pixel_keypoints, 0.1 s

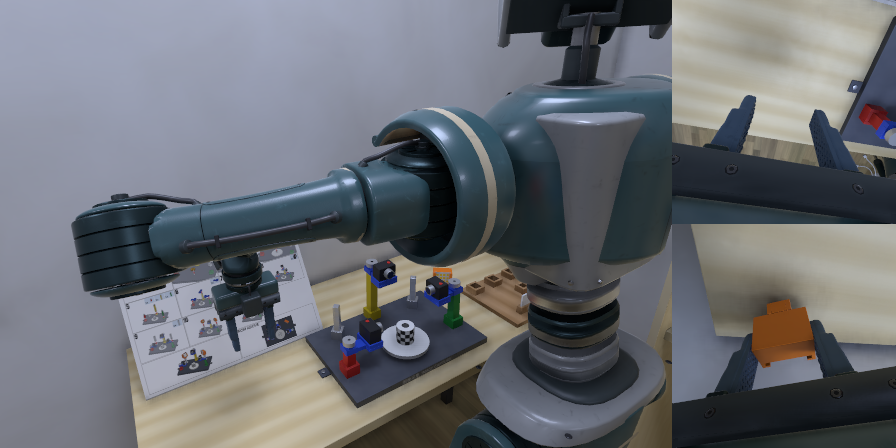R 397 36 1379, -24 77 59, -61 35 -71, 51. L -157 215 776, 6 91 40, 88 -23 40, 56. Base. Camera 662, -6 -91 -40

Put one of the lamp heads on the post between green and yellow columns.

R630465480617505478611515480 L408587500 B500500500
